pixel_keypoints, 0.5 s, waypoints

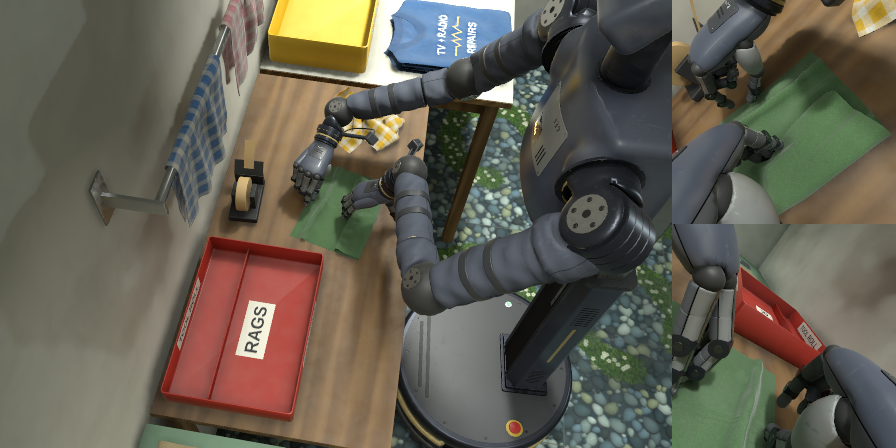R -62 -61 1585, -23 83 50, -37 41 -84, 8, tips 16 31 124, 15 64 125, 6 44 74, -10 40 66, -22 39 60. L 89 -28 1563, 13 59 80, 93 22 -31, 96, tips 15 12 123, 21 -105 124, 4 -106 125, -12 -107 121, -29 -105 102. Base. Camera 2099, 3 -54 -84

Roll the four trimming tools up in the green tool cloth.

R485400503478460507471469500t500487502i500500500m500500500r500500500l500500500 L534435500562491500517476500t500500500i500500500r500500500l500501500 B500500500
